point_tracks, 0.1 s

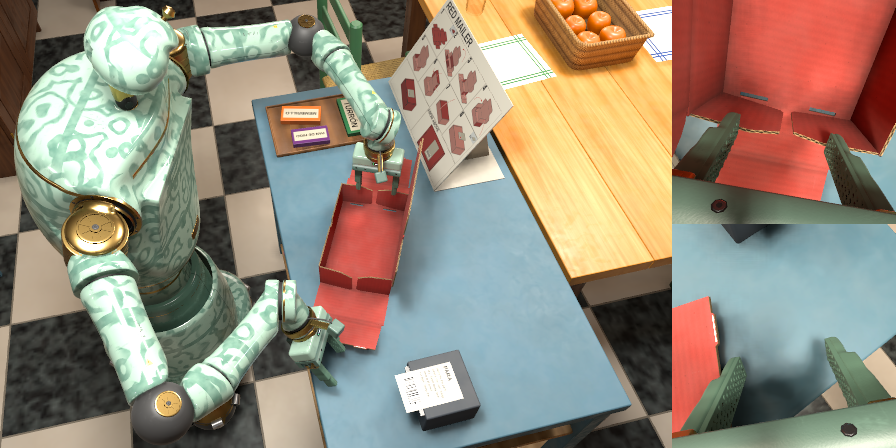R -3 284 1228, 47 68 56, -21 70 -68, 70. L 97 -90 1448, 2 58 81, -98 -17 14, 74. Base. Camera 1213, -1 -58 -82
0: (303.9, 328.2, 1.161)
1: (338.1, 344.4, 1.259)
2: (328.6, 382.4, 1.198)
10: (377.6, 151.3, 1.351)
11: (356.3, 182.4, 1.455)
12: (395.2, 188.5, 1.442)
base: (0.000, 0.000, 0.000)

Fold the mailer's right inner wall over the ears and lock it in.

0: (305.8, 329.8, 1.176)
1: (339.3, 345.8, 1.273)
2: (330.0, 383.3, 1.212)
10: (378.5, 154.7, 1.361)
11: (355.9, 185.0, 1.465)
12: (395.1, 191.6, 1.453)
